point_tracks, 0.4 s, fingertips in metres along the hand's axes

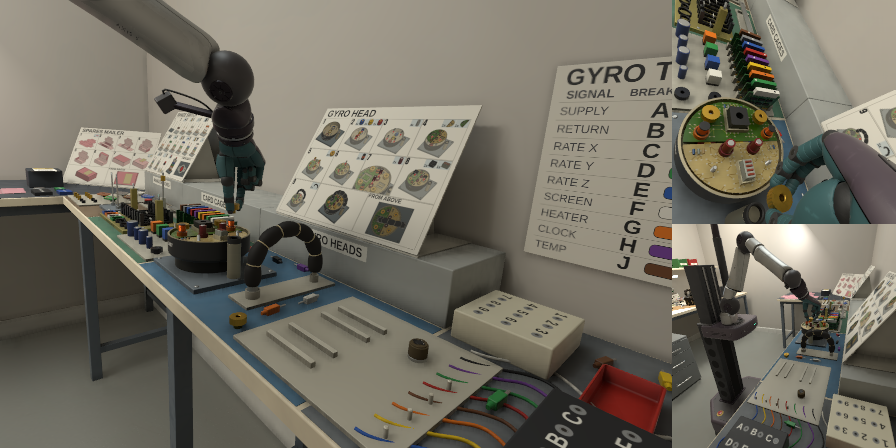R -195 -37 703, -7 98 21, -5 -21 98, 17, tips 15 31 124, 24 63 125, 7 64 125, -10 43 56, -22 41 51. Base. Camera 1081, 7 -97 -21
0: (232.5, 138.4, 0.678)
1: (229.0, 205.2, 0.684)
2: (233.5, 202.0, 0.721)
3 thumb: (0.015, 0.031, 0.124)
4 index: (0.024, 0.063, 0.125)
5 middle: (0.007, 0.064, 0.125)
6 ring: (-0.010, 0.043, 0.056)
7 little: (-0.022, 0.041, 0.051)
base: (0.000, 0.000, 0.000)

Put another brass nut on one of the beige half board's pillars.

0: (237.7, 159.6, 0.759)
1: (235.3, 218.4, 0.774)
2: (237.9, 216.2, 0.796)
3 thumb: (0.017, 0.043, 0.120)
4 index: (0.023, 0.056, 0.123)
5 middle: (0.006, 0.058, 0.123)
6 ring: (-0.011, 0.042, 0.056)
7 little: (-0.021, 0.041, 0.052)
